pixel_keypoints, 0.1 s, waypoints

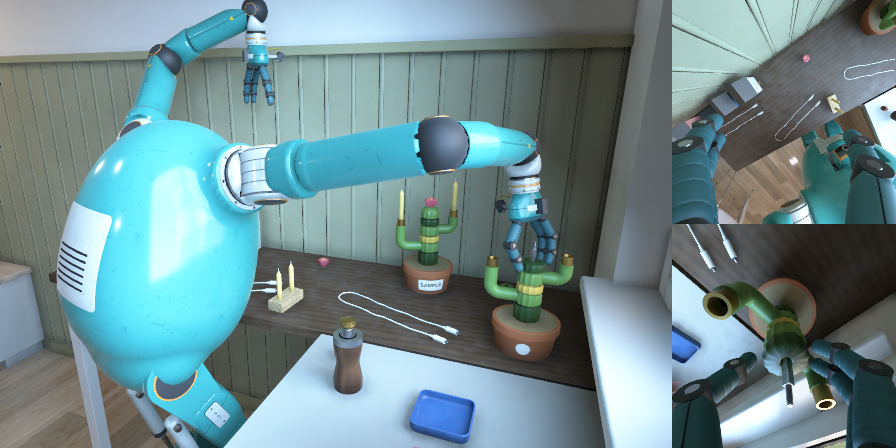R 411 78 1001, 14 98 12, 87 -18 46, 60, tips 0 -39 145, 12 38 146, -12 38 147. L -220 -361 1375, 1 95 30, 53 25 -81, 126, tips 0 75 145, 12 -74 147, -12 -74 147. Base. Camera 1319, -1 -95 -30

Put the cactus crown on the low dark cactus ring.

R688469499679559498706546501t500500501i500500500m500500500 L421248501434314500413312500 B500500500
